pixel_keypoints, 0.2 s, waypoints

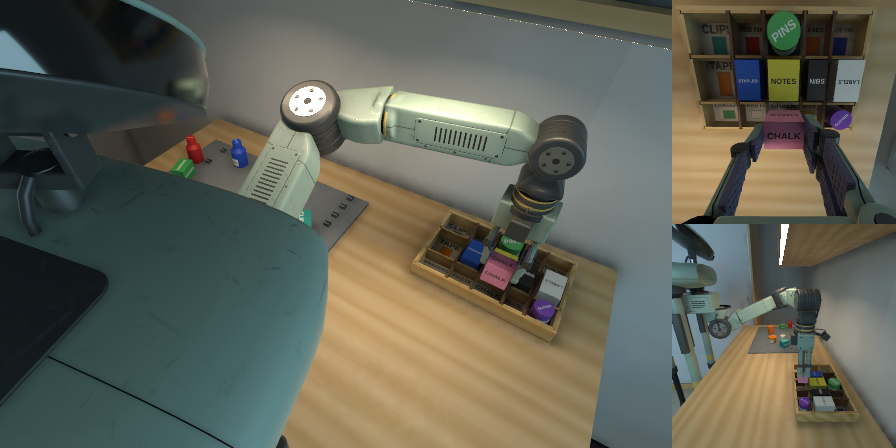R 301 67 718, -1 70 71, 83 40 -39, 46. Base. Camera 677, 0 -70 -71

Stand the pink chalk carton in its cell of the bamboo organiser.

R684490512647549508678570513 B500500500
